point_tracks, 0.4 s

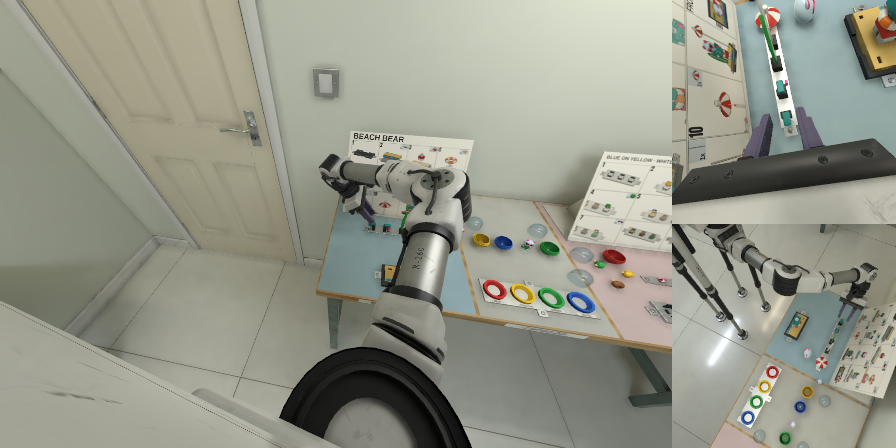R 123 -29 787, 60 63 50, -18 71 -68, 34. Base. Head 19 47. Camera 1424, 0 -68 -73
0: (350.8, 191.0, 0.727)
1: (370.6, 209.7, 0.805)
2: (369.5, 220.2, 0.769)
base: (0.000, 0.000, 0.000)
head: (0.329, 0.819)

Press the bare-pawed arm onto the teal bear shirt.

0: (352.2, 192.9, 0.731)
1: (371.7, 211.8, 0.808)
2: (370.9, 221.1, 0.775)
